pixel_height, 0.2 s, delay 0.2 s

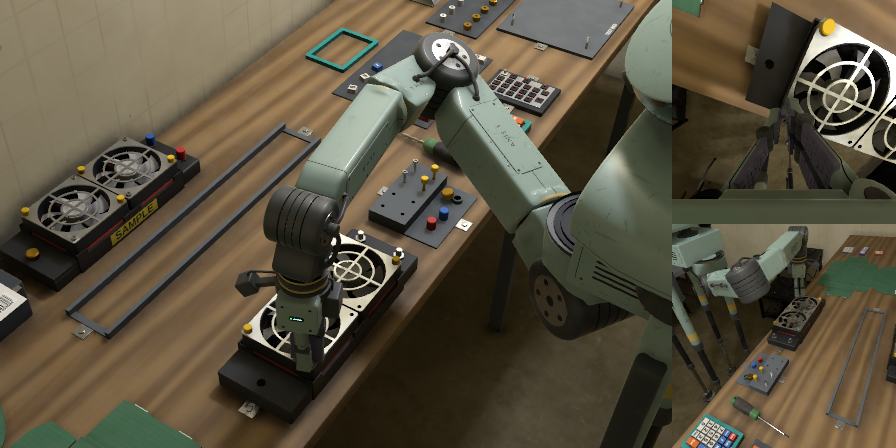R -36 946 755, 0 100 0, 19 0 98, 7. Base. Camera 1025, 0 68 73, 100 -1 0

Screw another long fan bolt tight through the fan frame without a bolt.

R308351080500603500493 B500500500
